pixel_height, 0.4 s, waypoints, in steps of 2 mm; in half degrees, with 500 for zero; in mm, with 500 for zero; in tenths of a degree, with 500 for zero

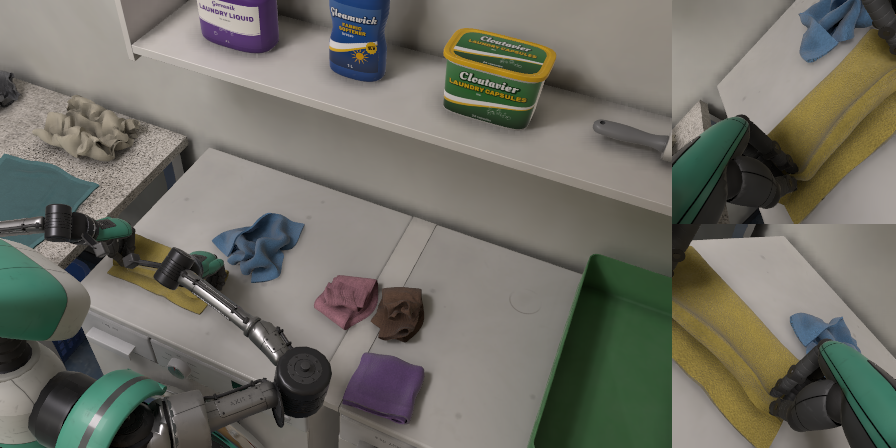R -291 1189 937, 0 100 0, 22 0 97, 0, tips 15 37 125, 21 52 126, 3 50 126, -13 47 122, -28 49 109. L -472 1188 1020, 0 100 0, -62 1 -78, 0, tips 13 -38 125, 22 -52 126, 1 -50 126, -13 -47 121, -27 -49 109. Base. Camera 2066, 0 72 69, 100 0 0

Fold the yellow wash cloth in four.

R200286440498499500500t506543476i497476488m501489494r500501500l500500500 L125257440499501501500t507458478i496526487m504513493r500500500l500500500 B500500500
